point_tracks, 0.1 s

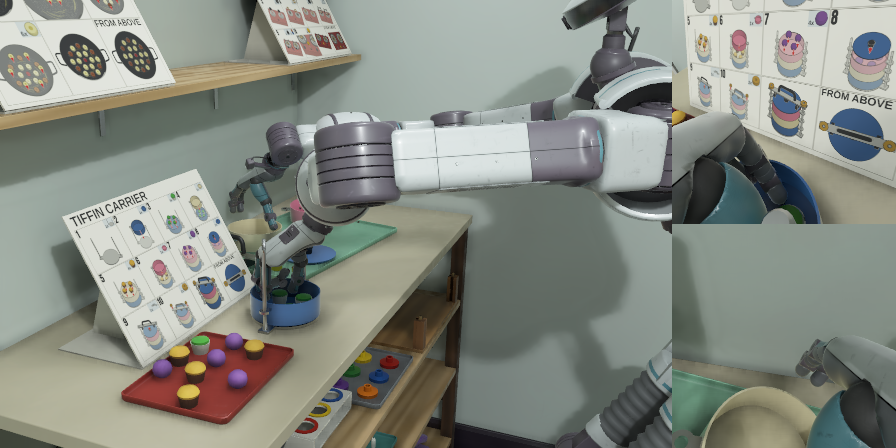R -218 -10 1946, -2 96 29, -61 -24 76, 119, tips 21 -37 138, 30 152 138, 6 152 139. L -120 139 1554, -6 84 54, 87 -22 44, 25, tips 21 -27 153, 22 -89 154, 8 -54 92. Base. Camera 635, 1 -96 -29
0: (251.9, 175.2, 1.911)
1: (266.8, 225.8, 1.894)
2: (239.3, 213.2, 1.999)
3: (0.021, -0.037, 0.138)
4: (0.030, 0.152, 0.138)
5: (0.006, 0.152, 0.139)
10: (279.3, 242.1, 1.490)
11: (287.8, 286.2, 1.564)
12: (268.7, 291.7, 1.545)
13: (0.021, -0.027, 0.153)
14: (0.022, -0.089, 0.154)
15: (0.008, -0.054, 0.092)
base: (0.000, 0.000, 0.000)

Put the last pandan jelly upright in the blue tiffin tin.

0: (252.0, 174.9, 1.911)
1: (266.9, 225.6, 1.893)
2: (239.3, 213.0, 1.998)
10: (278.3, 228.7, 1.482)
11: (286.9, 274.2, 1.555)
12: (267.6, 279.3, 1.536)
13: (0.022, -0.026, 0.153)
14: (0.023, -0.089, 0.155)
15: (0.008, -0.055, 0.092)
